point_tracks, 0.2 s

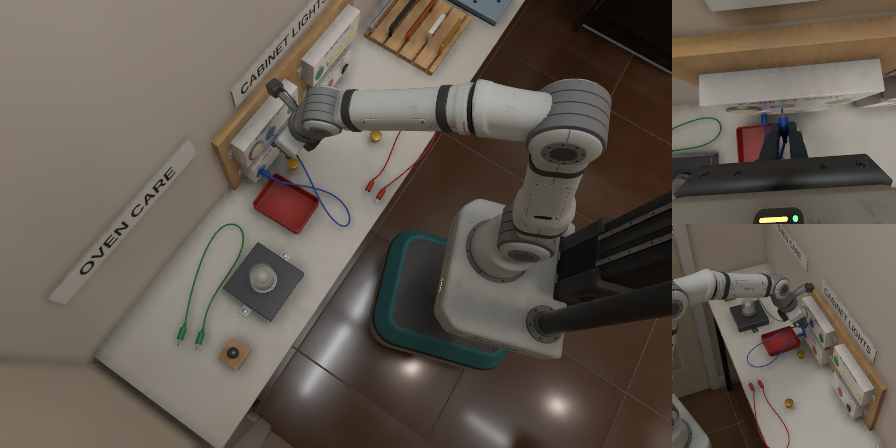R -111 -179 976, -41 5 91, 55 -78 29, 12. Base. Camera 1036, 6 -31 -95
0: (302.6, 125.5, 0.867)
1: (278.7, 144.9, 0.972)
2: (287.4, 133.8, 0.981)
base: (0.000, 0.000, 0.000)

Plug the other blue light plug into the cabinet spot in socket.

0: (300.1, 123.5, 0.867)
1: (278.0, 140.9, 0.973)
2: (283.4, 134.1, 0.979)
base: (0.000, 0.000, -0.001)
